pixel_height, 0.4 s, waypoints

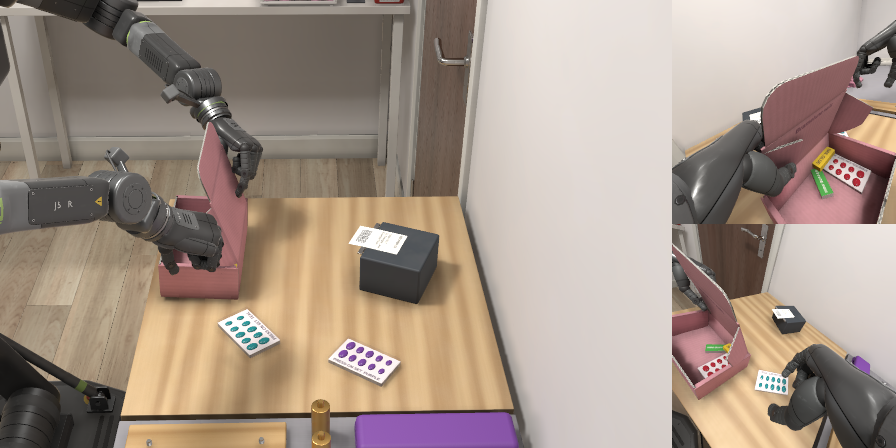R -213 828 1102, -9 97 24, 93 0 37, 28, tips 15 17 125, 15 76 125, 7 44 74, -10 40 66, -21 39 60. L -181 879 1390, -3 84 -54, -86 25 44, 0, tips 21 -40 122, 16 -58 124, 7 -46 63, -10 -43 55, -22 -42 51. Base. Camera 1000, 0 57 83, 100 -1 0

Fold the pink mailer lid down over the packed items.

R192262171500500500499t500500500i500500500m500500500r500499499l500500500 L241189120502506489500t499473486i506528485m500500500r500500501l500500500 B500500500
